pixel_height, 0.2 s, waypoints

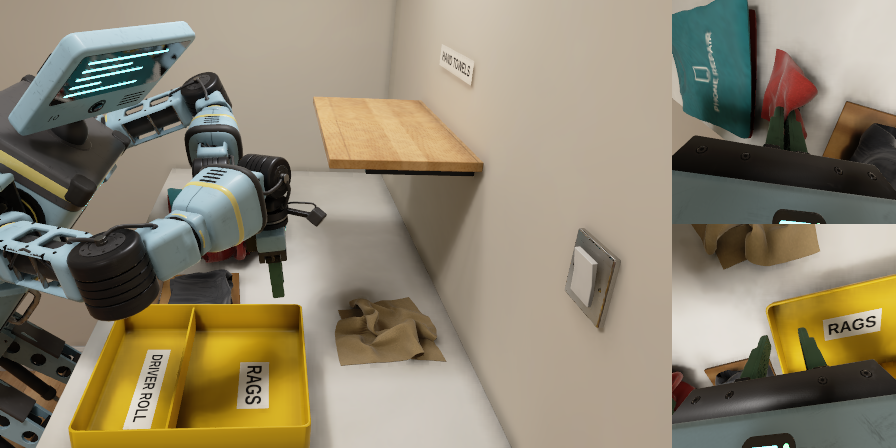R -76 544 967, 13 99 2, 10 1 -99, 39. L -221 582 1254, 1 85 52, 11 52 -85, 4. Base. Camera 661, 2 40 92, 100 -5 0

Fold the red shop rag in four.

R277283117 L223242062502500503502 B500500500
